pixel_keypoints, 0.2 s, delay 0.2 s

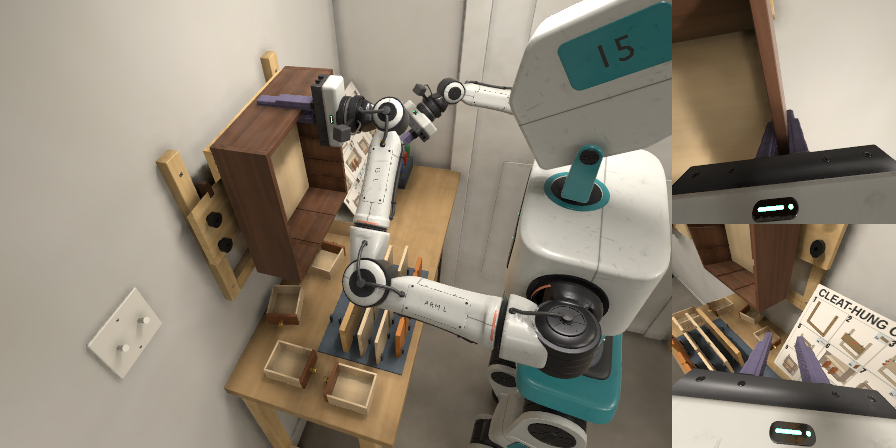R 118 -198 1221, -74 62 25, -31 -65 70, 44. L -141 -238 863, -93 -17 32, -11 -70 -70, 12. Base. Camera 1040, -11 -70 -70

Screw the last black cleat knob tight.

R574352499545404499537386499 L473326507418311510420324500
